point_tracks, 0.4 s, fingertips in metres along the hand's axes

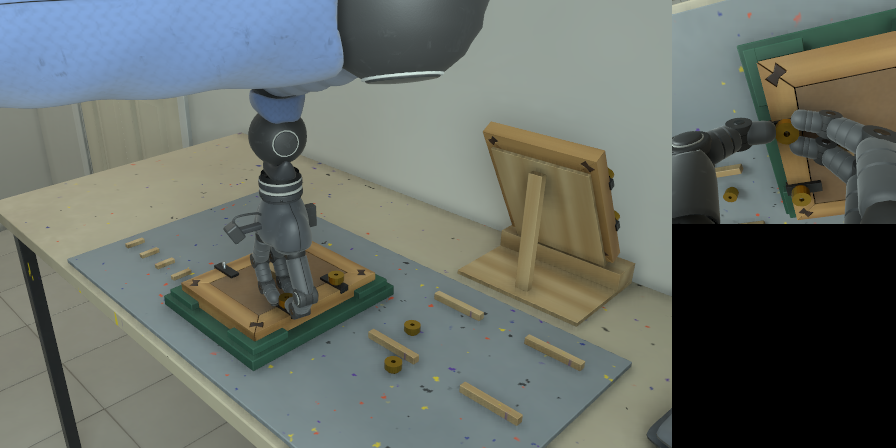R -72 120 1009, 2 90 44, -47 -38 80, 13, tips 0 -19 158, 15 16 160, -15 17 160. Base. Camera 614, -1 -90 -44
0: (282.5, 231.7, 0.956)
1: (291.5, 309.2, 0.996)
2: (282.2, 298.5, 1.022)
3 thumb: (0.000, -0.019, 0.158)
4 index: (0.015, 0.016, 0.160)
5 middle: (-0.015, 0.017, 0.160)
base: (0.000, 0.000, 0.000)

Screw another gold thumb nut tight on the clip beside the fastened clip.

0: (281.7, 231.9, 0.956)
1: (283.3, 307.3, 1.001)
2: (288.4, 300.1, 1.019)
3 thumb: (0.000, -0.015, 0.156)
4 index: (0.015, 0.014, 0.158)
5 middle: (-0.015, 0.013, 0.158)
